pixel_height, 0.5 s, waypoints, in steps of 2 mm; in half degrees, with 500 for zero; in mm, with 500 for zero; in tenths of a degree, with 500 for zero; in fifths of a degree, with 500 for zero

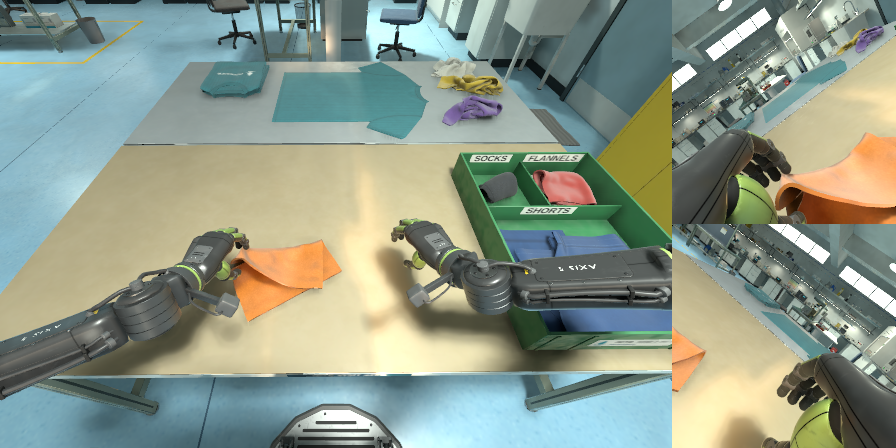R 149 520 360, -17 91 38, -31 -42 86, 44, tips 14 17 124, 21 77 126, 4 77 125, -13 77 122, -28 79 109. L -207 510 330, 13 91 40, -13 42 -90, 41, tips 15 -19 124, 21 -75 125, 4 -76 126, -13 -75 122, -27 -76 109. Base. Head 0 50. Camera 1439, 0 77 64, 100 0 0

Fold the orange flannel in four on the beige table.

R402249459500500500500t500500500i500500500m500500500r500500500l500500500 L238258464500500500499t500499500i499502500m500501499r500501500l500500500 B500500500
